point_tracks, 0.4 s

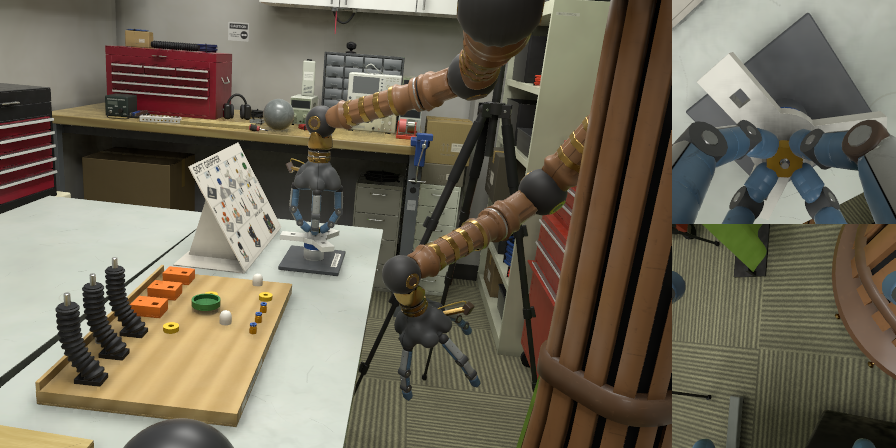R 240 322 1426, 36 76 53, -70 60 -38, 195, tips 0 -110 179, 109 0 179, 0 109 179, -109 0 179. L -57 7 1632, -7 96 28, -2 -28 96, 22, tips 0 20 178, 19 0 177, 0 -21 178, -22 0 178. Base. Camera 1311, 7 -96 -28
0: (422.2, 325.3, 1.362)
1: (464.9, 328.9, 1.467)
2: (407.0, 391.8, 1.385)
3: (0.000, -0.110, 0.179)
4: (0.109, 0.000, 0.179)
5: (0.000, 0.109, 0.179)
6: (-0.109, 0.000, 0.179)
10: (316.5, 182.3, 1.598)
11: (313.9, 223.5, 1.652)
12: (313.7, 227.9, 1.612)
13: (0.000, 0.020, 0.178)
14: (0.019, 0.000, 0.177)
15: (0.000, -0.021, 0.178)
16: (-0.022, 0.000, 0.178)
base: (0.000, 0.000, 0.000)

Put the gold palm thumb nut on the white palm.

0: (422.1, 325.3, 1.362)
1: (464.8, 328.9, 1.467)
2: (407.0, 391.9, 1.385)
10: (316.6, 185.1, 1.600)
11: (313.9, 226.9, 1.646)
12: (313.8, 229.8, 1.621)
13: (0.000, 0.004, 0.169)
14: (-0.004, 0.000, 0.163)
15: (-0.001, 0.002, 0.164)
16: (-0.001, 0.001, 0.166)
